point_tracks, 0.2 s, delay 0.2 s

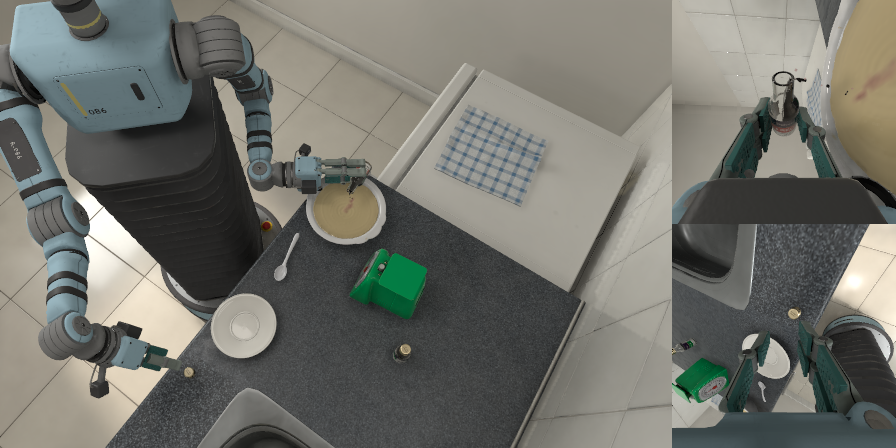R -347 278 960, 40 42 82, -87 -10 48, 36. L 52 -122 1143, 100 -3 3, -2 46 89, 32. Camera 1106, 1 -42 -91
0: (118.0, 348.4, 0.862)
1: (173.7, 363.7, 0.947)
2: (154.1, 357.1, 0.973)
10: (306.7, 173.4, 1.139)
11: (355.9, 178.1, 1.166)
12: (357.1, 166.0, 1.120)

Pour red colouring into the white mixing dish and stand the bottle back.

0: (117.9, 348.4, 0.862)
1: (173.6, 363.7, 0.947)
2: (154.0, 357.1, 0.973)
10: (306.5, 171.7, 1.135)
11: (355.6, 175.7, 1.155)
12: (356.7, 170.1, 1.139)
